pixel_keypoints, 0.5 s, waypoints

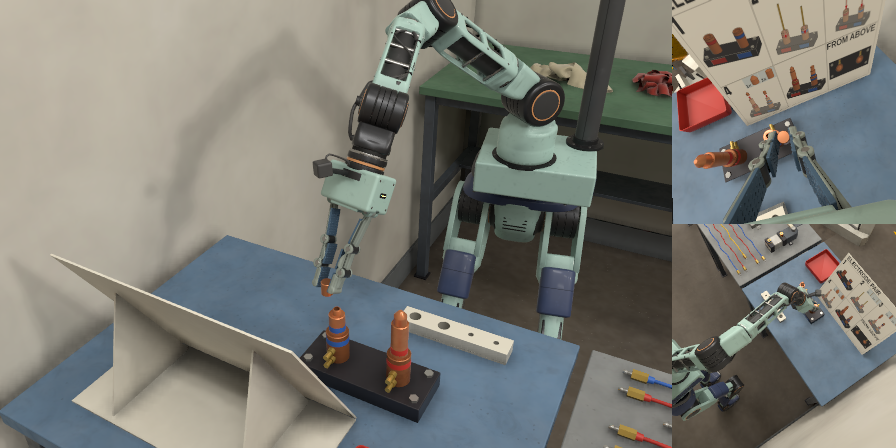R -10 86 1015, -30 95 12, -78 -31 54, 19. Camera 772, -3 -85 -53

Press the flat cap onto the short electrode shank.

R525486476507598481497591471
